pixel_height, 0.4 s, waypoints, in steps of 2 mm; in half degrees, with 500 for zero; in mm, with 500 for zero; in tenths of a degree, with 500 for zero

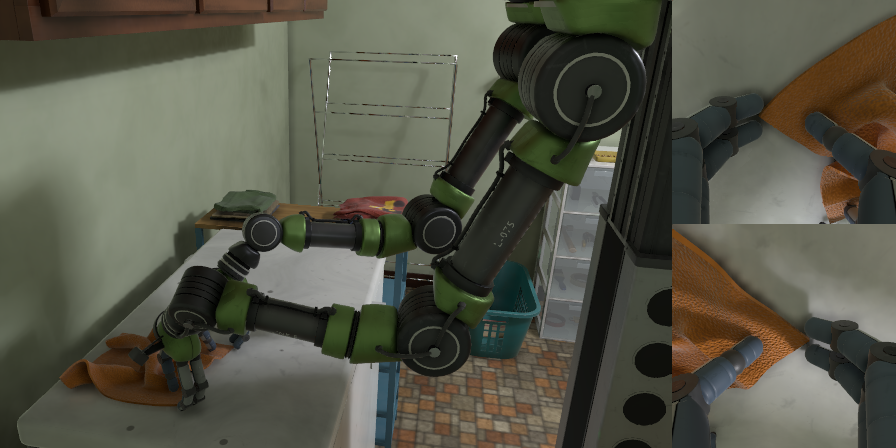R -212 625 968, -7 100 -5, 85 9 52, 32, tips 0 -25 146, 12 24 147, -12 24 147. L -257 624 809, -6 100 6, -69 -8 72, 32, tips 0 25 145, 12 -24 146, -12 -24 147. Base. Camera 1496, 1 36 93, 100 -2 0

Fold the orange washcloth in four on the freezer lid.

R223342433500500500501t500500500i500500500m500500500 L180392434500500500499t500500500i500500500 B500500500
